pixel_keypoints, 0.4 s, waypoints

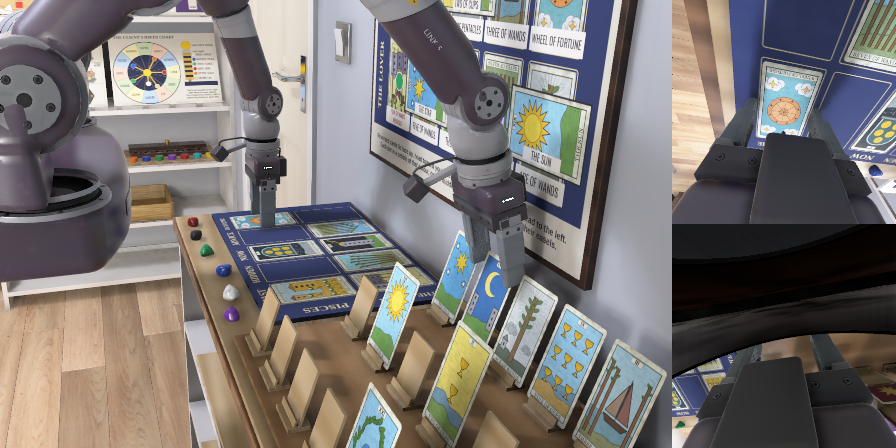R 207 51 896, 21 89 41, 33 33 -88, 70. L -146 -20 1380, -3 94 33, 32 32 -89, 74. Base. Camera 481, 2 -94 -34

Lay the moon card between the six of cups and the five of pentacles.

R639383481635496482667532484 L430362459435466452431445462 B500500500
